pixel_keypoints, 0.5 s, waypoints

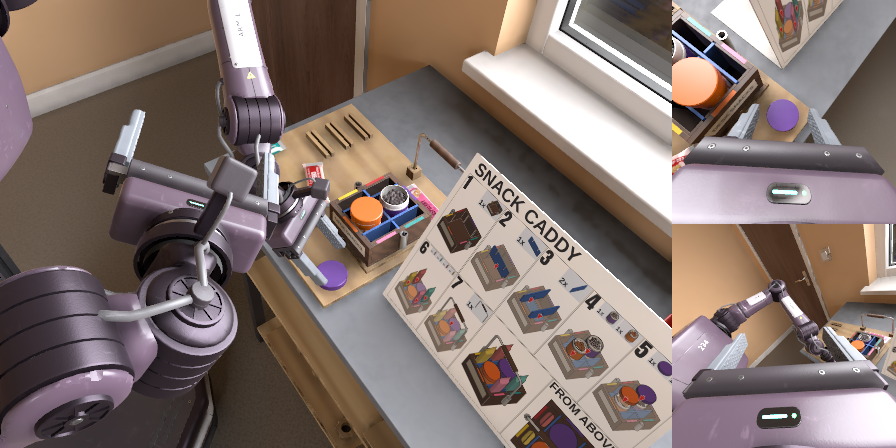R -121 -69 546, -7 -67 74, 90 27 33, 110. L -13 60 1011, 53 68 50, -38 73 -57, 70. Base. Camera 894, 0 -62 -79

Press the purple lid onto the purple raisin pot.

R353521500 L455499523485600523504541522 B500500500
